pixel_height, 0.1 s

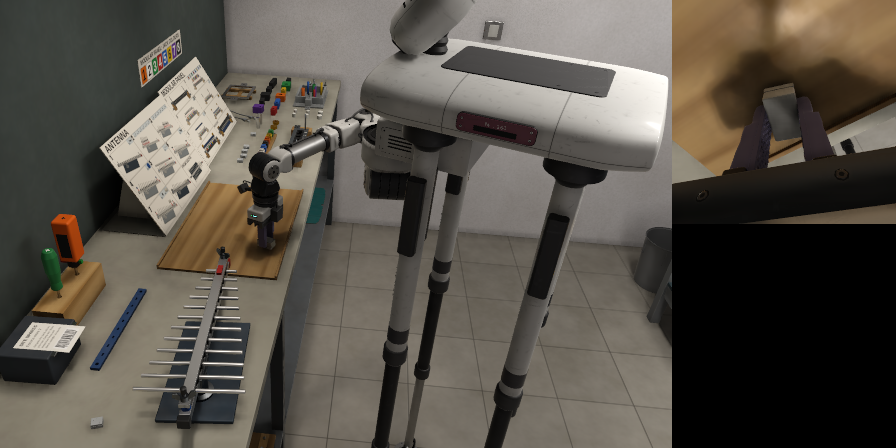R -155 882 1312, -1 100 0, 43 0 90, 25. Base. Camera 917, 2 53 85, 100 -4 0

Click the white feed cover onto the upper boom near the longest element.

R263231069500505500475 B500500500
